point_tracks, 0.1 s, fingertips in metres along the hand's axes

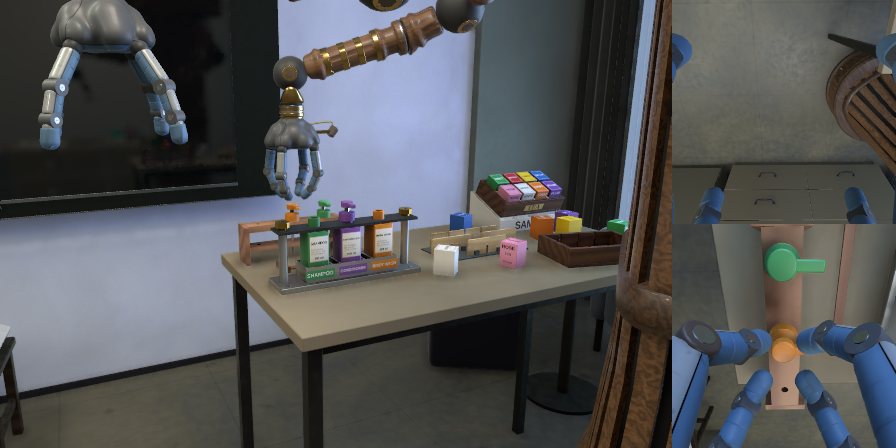R -105 -81 1397, 1 97 23, -35 22 -91, 39, tips 0 -29 179, 29 0 179, 0 29 179, -29 0 179. L -317 -133 798, 0 97 24, 34 -23 91, 195, tips 0 110 179, 110 0 179, 0 -110 179, -110 0 179. Base. Camera 418, 0 -97 -24
0: (291.3, 141.7, 1.369)
1: (297.4, 188.4, 1.423)
2: (287.5, 192.4, 1.370)
3 thumb: (0.000, -0.029, 0.179)
4 index: (0.029, 0.000, 0.179)
5 middle: (0.000, 0.029, 0.179)
6 ring: (-0.029, 0.000, 0.179)
10: (103.3, 40.6, 0.769)
11: (159.6, 124.2, 0.896)
12: (50.8, 135.6, 0.700)
13 thumb: (0.000, 0.110, 0.179)
14 index: (0.110, 0.000, 0.179)
15 middle: (0.000, -0.110, 0.179)
16 ring: (-0.110, 0.000, 0.179)
base: (0.000, 0.000, 0.000)

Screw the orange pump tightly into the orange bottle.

0: (292.1, 143.1, 1.370)
1: (298.0, 189.6, 1.425)
2: (288.2, 193.7, 1.371)
10: (103.0, 40.8, 0.769)
11: (159.5, 124.3, 0.896)
12: (50.7, 135.9, 0.700)
